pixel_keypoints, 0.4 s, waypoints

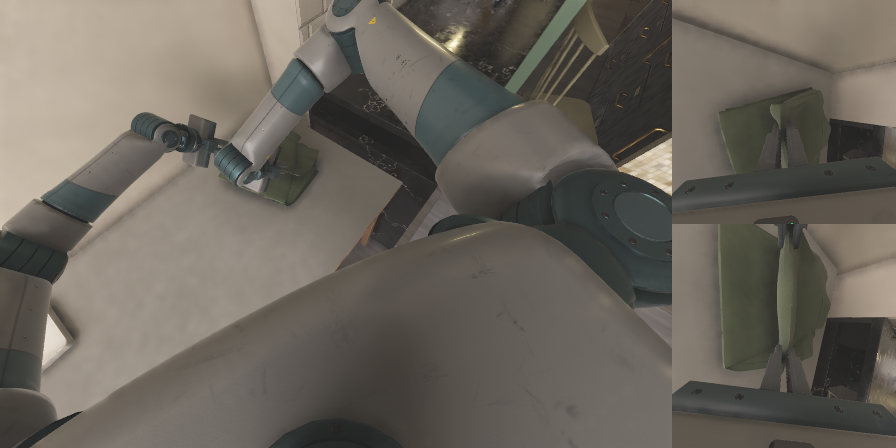R -175 -182 724, 13 -22 97, 41 -87 -25, 9. L -347 -252 757, 23 -17 96, 33 -91 -24, 10. Base. Head -28 65. Camera 687, 0 -42 -91

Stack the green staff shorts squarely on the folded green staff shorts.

R428434523442438518444429523 L368400522396402521395410517 B500500500
